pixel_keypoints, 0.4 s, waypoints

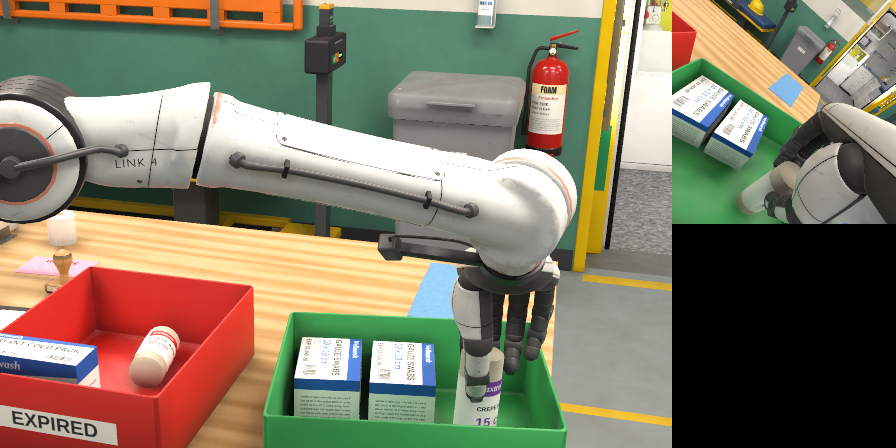R 158 164 997, 0 91 41, 16 -41 90, 32, tips 21 37 176, 29 90 178, 6 91 177, -18 86 172, -39 89 155. Camera 615, 2 -94 -34

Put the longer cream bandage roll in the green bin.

R646575500638738497638695503t500497500i500504500m500504500r500503500l500504500
